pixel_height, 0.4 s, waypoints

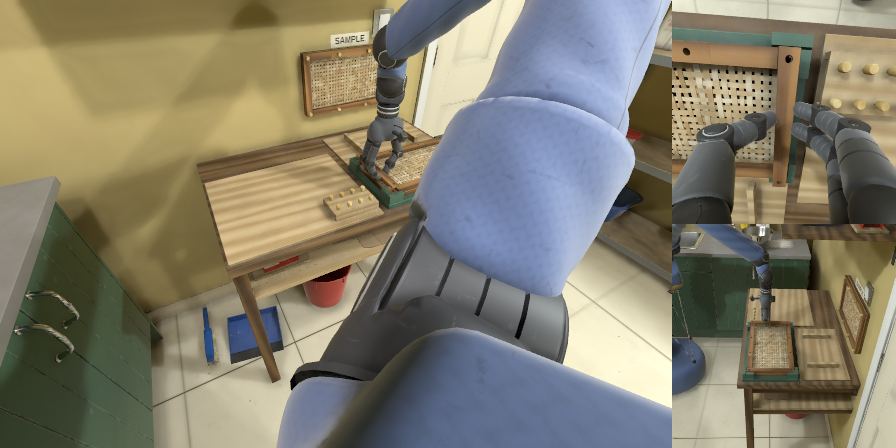R 141 505 813, 0 100 0, -89 0 -45, 19, tips 0 -21 176, 15 21 178, -15 20 178. Base. Head -63 42. Camera 582, 0 67 74, 100 0 0

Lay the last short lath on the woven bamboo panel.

R380171071500500500486t500514495i500489496m500488496 B500500500 E503500
